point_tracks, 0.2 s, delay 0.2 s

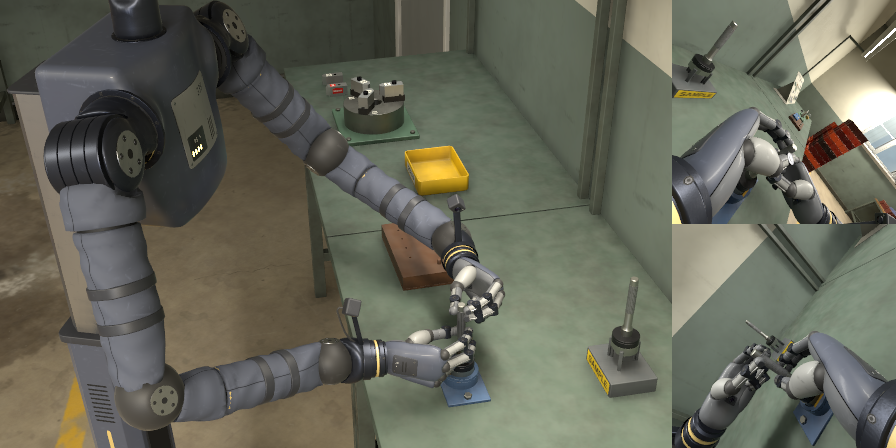R 204 179 1443, 73 -32 61, 69 35 -64, 5, tips 14 37 124, 22 58 125, 5 58 125, -10 43 56, -22 42 51. L 206 141 1420, -49 51 -71, -87 -22 44, 8, tips 16 -33 125, 24 -56 124, 9 -56 124, -10 -43 56, -22 -42 51. Base. Camera 1023, -5 -85 -53
0: (410.4, 362.9, 1.370)
1: (453.9, 329.2, 1.451)
2: (465.9, 335.8, 1.435)
3: (0.014, 0.037, 0.124)
4: (0.022, 0.058, 0.125)
5: (0.005, 0.058, 0.125)
6: (-0.010, 0.043, 0.056)
7: (-0.022, 0.042, 0.051)
10: (490.3, 269.5, 1.505)
11: (455.0, 307.9, 1.426)
12: (471.2, 312.5, 1.414)
13: (0.016, -0.033, 0.125)
14: (0.024, -0.056, 0.124)
15: (0.009, -0.056, 0.124)
16: (-0.010, -0.043, 0.056)
17: (-0.022, -0.042, 0.051)
base: (0.000, 0.000, 0.000)

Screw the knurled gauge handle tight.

0: (409.2, 364.1, 1.368)
1: (449.5, 328.4, 1.454)
2: (468.8, 339.3, 1.427)
3: (0.014, 0.027, 0.124)
4: (0.022, 0.068, 0.125)
5: (0.005, 0.068, 0.126)
6: (-0.010, 0.042, 0.058)
7: (-0.021, 0.041, 0.053)
10: (490.1, 269.2, 1.506)
11: (450.6, 306.3, 1.431)
12: (475.0, 313.3, 1.412)
13: (0.016, -0.025, 0.124)
14: (0.024, -0.067, 0.124)
15: (0.010, -0.066, 0.124)
16: (-0.010, -0.042, 0.058)
17: (-0.022, -0.041, 0.053)
